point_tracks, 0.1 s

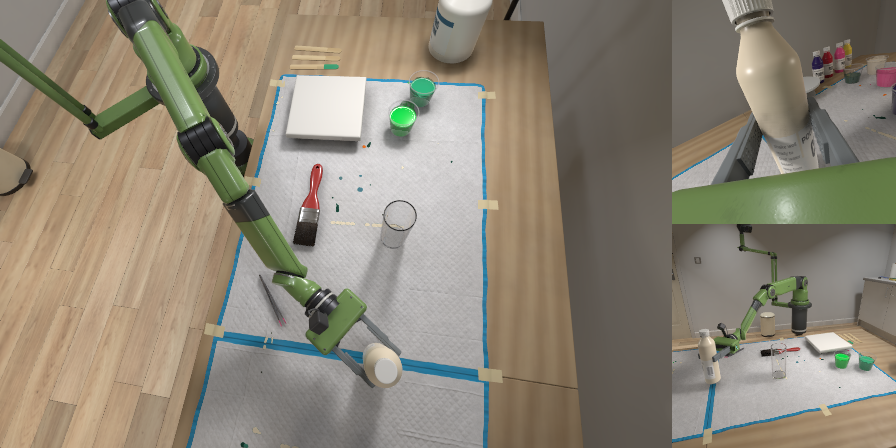R 85 245 519, 73 62 -28, -68 71 -20, 54. Camera 1466, -8 -32 -94
0: (333.2, 317.3, 0.552)
1: (398.6, 350.0, 0.526)
2: (370.4, 385.0, 0.511)

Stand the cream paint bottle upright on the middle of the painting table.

0: (335.0, 317.2, 0.562)
1: (398.0, 351.0, 0.535)
2: (372.3, 382.4, 0.522)
